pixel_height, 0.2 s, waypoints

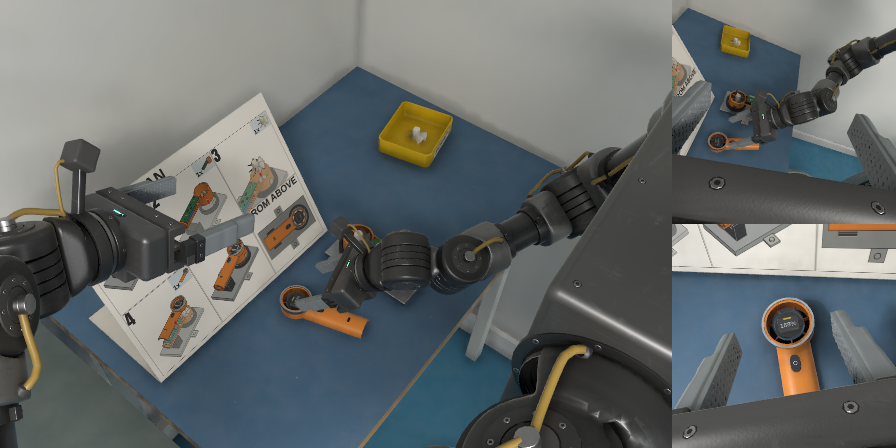R -32 947 651, -66 70 27, 38 0 92, 72. L -140 550 481, 61 38 70, 79 -17 -59, 110. Camera 1030, 0 77 64, 100 0 0

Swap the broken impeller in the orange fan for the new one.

R320298049500501500480 L202205480
